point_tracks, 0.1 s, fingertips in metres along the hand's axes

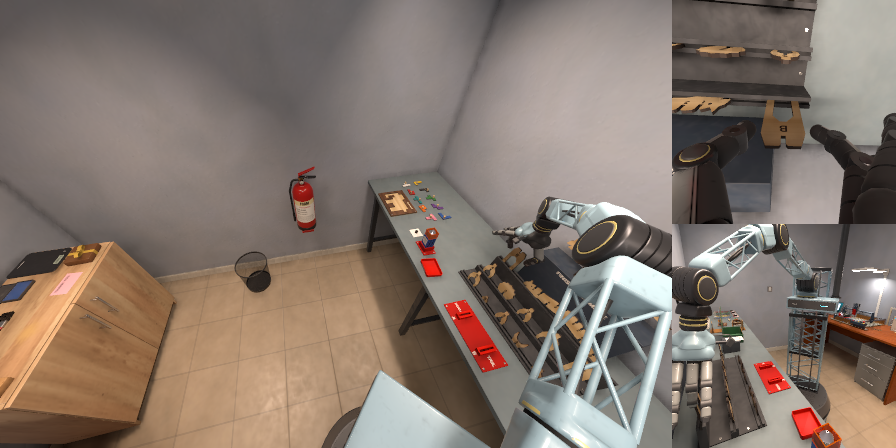R 824 131 1007, 12 65 75, -22 -71 66, 74, tips 0 -50 176, 30 125 157, 0 46 178, -30 124 157. Base. Camera 978, 0 -70 -71
0: (532.4, 235.8, 0.918)
1: (526.3, 260.7, 0.976)
2: (510.5, 244.0, 1.039)
3 thumb: (0.000, -0.050, 0.176)
4 index: (0.030, 0.125, 0.157)
5 middle: (0.000, 0.046, 0.178)
6 ring: (-0.030, 0.124, 0.157)
base: (0.000, 0.000, 0.000)

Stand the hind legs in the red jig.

0: (531.9, 236.3, 0.920)
1: (525.1, 260.3, 0.982)
2: (510.8, 245.2, 1.038)
3 thumb: (0.000, -0.045, 0.176)
4 index: (0.030, 0.124, 0.157)
5 middle: (0.000, 0.041, 0.178)
